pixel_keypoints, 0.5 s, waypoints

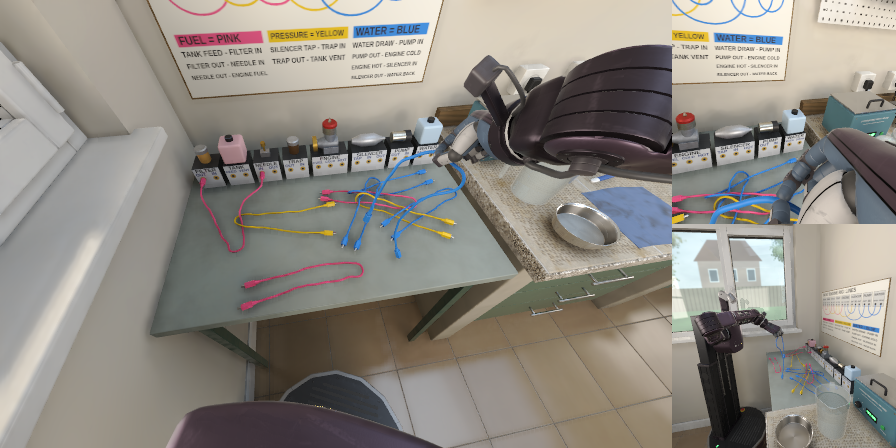R 151 -102 367, -47 29 83, 51 -68 53, 0, tips 15 33 91, 16 45 92, 5 37 53, -9 36 47, -18 35 43. Base. Head 14 52. Camera 534, 0 -62 -79

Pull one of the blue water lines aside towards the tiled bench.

R666397770606463711609454705t503521484i505479483m500500500r500500500l500501500 B500500500
